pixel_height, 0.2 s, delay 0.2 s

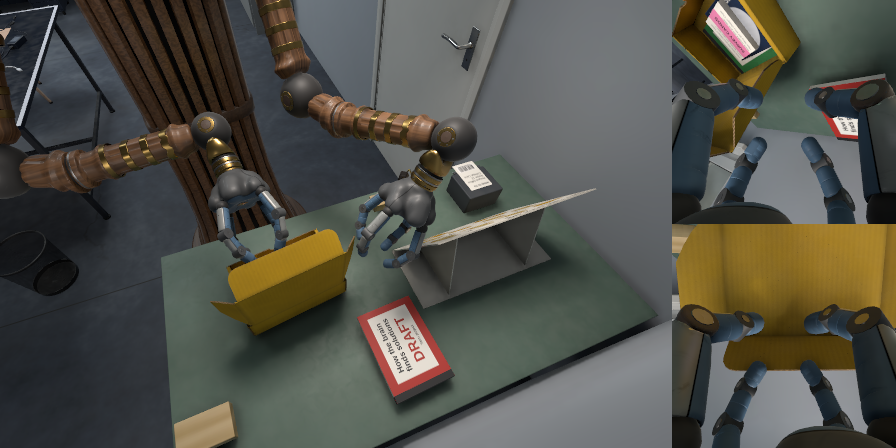R -164 586 355, 41 48 -78, 78 -63 3, 67, tips 0 -43 179, 43 0 179, 0 43 179, -44 0 178. L 78 640 394, -48 81 -34, 63 59 51, 69, tips 0 44 179, 45 0 179, 0 -44 178, -45 0 179. Base. Camera 849, -2 81 58, 100 2 0

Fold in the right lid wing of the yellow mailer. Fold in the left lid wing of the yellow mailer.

R254229301520501511503t500499500i502500500m500502500r499500501 L375246208500500500501t500500500i501500500m500500500r500500500 B500500500
